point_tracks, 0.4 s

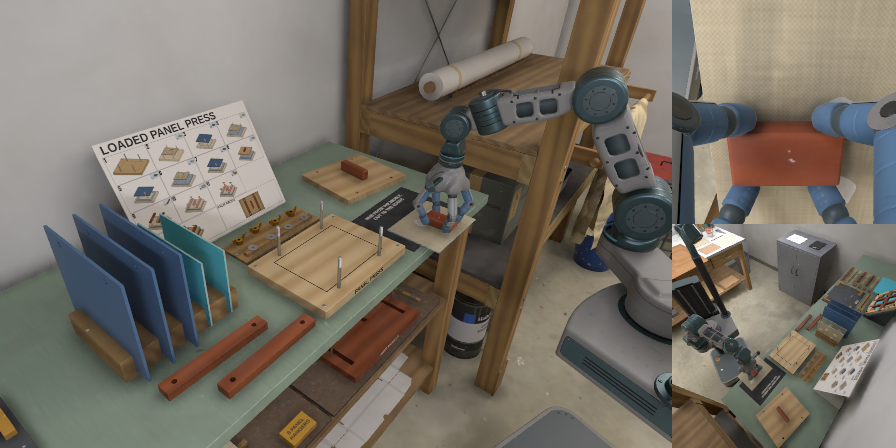R 277 -14 1221, -2 84 54, -11 -54 83, 62, tips 0 -40 156, 40 0 157, 0 40 157, -41 0 157. Base. Camera 666, 2 -84 -54
0: (447.2, 176.8, 1.156)
1: (444.9, 226.0, 1.186)
2: (435.6, 209.6, 1.255)
3: (0.000, -0.040, 0.156)
4: (0.040, 0.000, 0.157)
5: (0.000, 0.040, 0.157)
6: (-0.041, 0.000, 0.157)
base: (0.000, 0.000, 0.000)

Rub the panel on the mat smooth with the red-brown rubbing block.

0: (457.2, 170.9, 1.195)
1: (454.1, 217.3, 1.231)
2: (446.4, 204.7, 1.287)
3: (0.000, -0.018, 0.148)
4: (0.006, 0.000, 0.141)
5: (0.000, 0.006, 0.141)
6: (-0.006, 0.000, 0.141)
